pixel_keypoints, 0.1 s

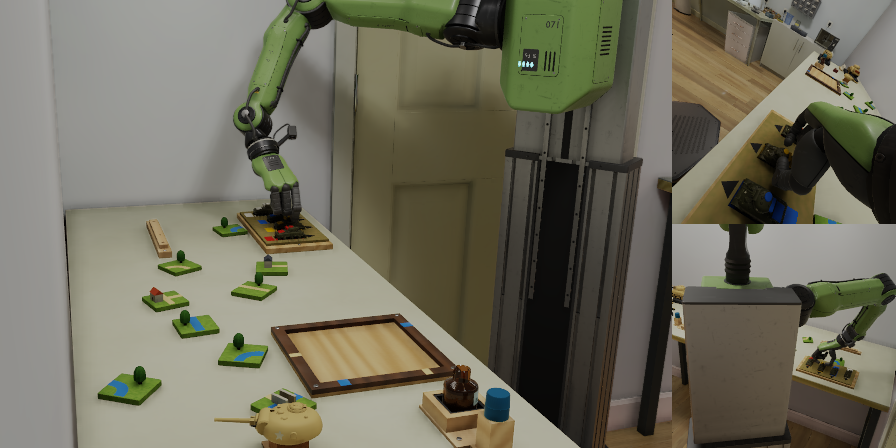R -93 -6 1610, 12 95 28, 39 21 -89, 10, tips 17 30 107, 18 64 108, 6 44 68, -10 41 63. Base. Camera 463, 3 -96 -27

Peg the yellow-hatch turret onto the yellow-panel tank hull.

R444404499452489497456491501t500503500i500496500m500499507r500500503 B500500500
